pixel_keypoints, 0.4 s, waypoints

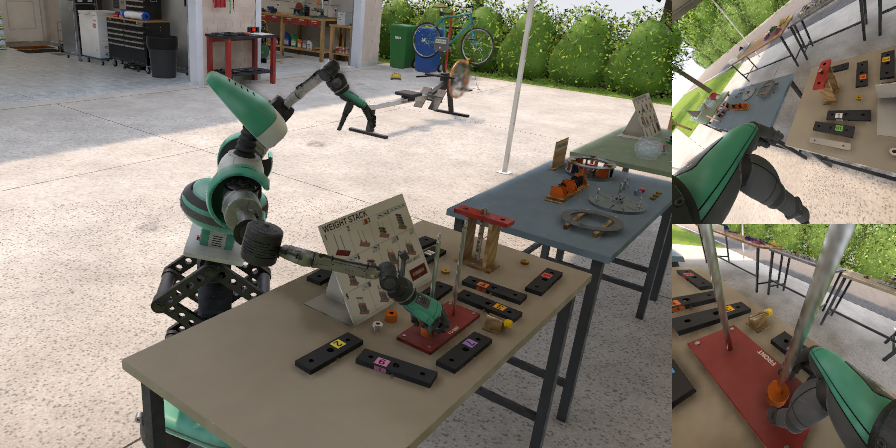R 251 276 1686, 8 71 70, 95 15 -26, 47, tips 15 16 125, 24 78 125, 7 78 125, -10 41 61, -22 41 55. L 72 -344 2207, -5 93 37, -99 -1 -11, 96, tips 15 12 123, 21 -106 124, 4 -106 125, -13 -107 122, -28 -104 102. Base. Camera 907, 5 -93 -37

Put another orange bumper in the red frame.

R596548473581588475609597473t500495500i500504500m499505500r500498503l500499504 L521305500503355500535356500 B500500500
